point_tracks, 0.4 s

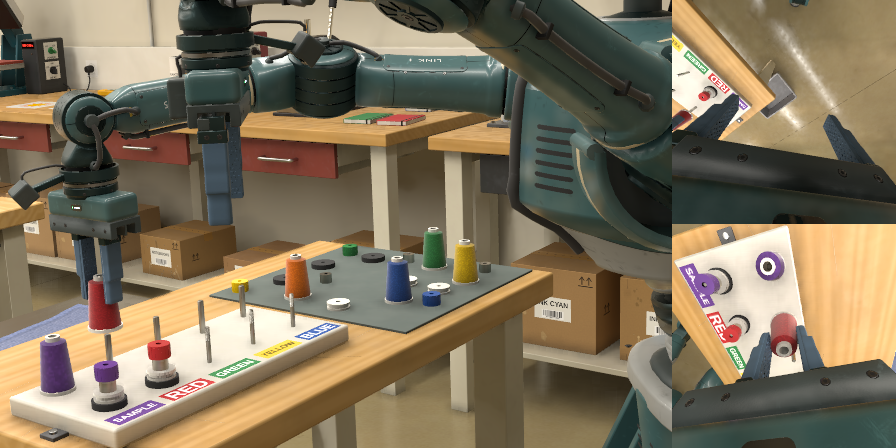R -281 80 1336, 5 97 22, -79 -10 61, 32. L -101 -24 1033, 5 97 22, 0 22 -98, 110. Base. Camera 479, -5 -97 -22
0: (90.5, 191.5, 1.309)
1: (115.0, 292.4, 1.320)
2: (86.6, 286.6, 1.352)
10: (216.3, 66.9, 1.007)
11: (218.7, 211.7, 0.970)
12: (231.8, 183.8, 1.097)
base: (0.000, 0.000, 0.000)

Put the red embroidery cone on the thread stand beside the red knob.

0: (92.3, 200.9, 1.312)
1: (114.7, 301.1, 1.325)
2: (90.4, 295.9, 1.352)
10: (216.4, 66.9, 1.007)
11: (218.8, 211.7, 0.970)
12: (232.0, 183.8, 1.097)
